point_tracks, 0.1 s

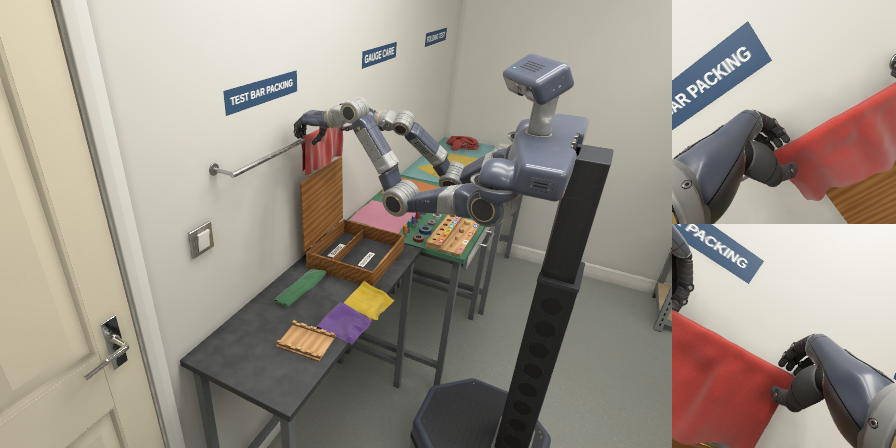R 17 -377 1729, -78 35 52, -49 -86 -14, 33, tips 15 24 124, 21 71 125, 4 72 125, -13 70 122, -28 72 109. L -90 -293 1568, -33 60 73, 76 62 -17, 32, tips 15 -24 125, 21 -71 126, 4 -71 126, -13 -70 122, -28 -73 109. Base. Camera 1831, 1 -88 -48
0: (365.9, 105.7, 1.667)
1: (343.1, 127.7, 1.733)
2: (336.2, 115.0, 1.725)
3: (0.015, 0.024, 0.124)
4: (0.021, 0.071, 0.125)
5: (0.004, 0.072, 0.125)
6: (-0.013, 0.070, 0.122)
7: (-0.028, 0.072, 0.109)
10: (319.0, 108.1, 1.481)
11: (314.0, 140.6, 1.564)
12: (302.3, 131.4, 1.573)
13: (0.015, -0.024, 0.125)
14: (0.021, -0.071, 0.126)
15: (0.004, -0.071, 0.126)
16: (-0.013, -0.070, 0.122)
17: (-0.028, -0.073, 0.109)
base: (0.000, 0.000, 0.000)

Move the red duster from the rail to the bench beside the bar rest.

0: (366.0, 105.6, 1.667)
1: (342.9, 127.2, 1.733)
2: (336.4, 115.3, 1.725)
4: (0.021, 0.069, 0.125)
5: (0.004, 0.071, 0.125)
6: (-0.013, 0.069, 0.122)
7: (-0.028, 0.071, 0.109)
10: (319.1, 108.1, 1.481)
11: (313.4, 140.1, 1.564)
12: (302.9, 131.9, 1.572)
13: (0.015, -0.028, 0.124)
14: (0.021, -0.068, 0.125)
15: (0.004, -0.069, 0.125)
16: (-0.013, -0.068, 0.122)
17: (-0.028, -0.071, 0.109)
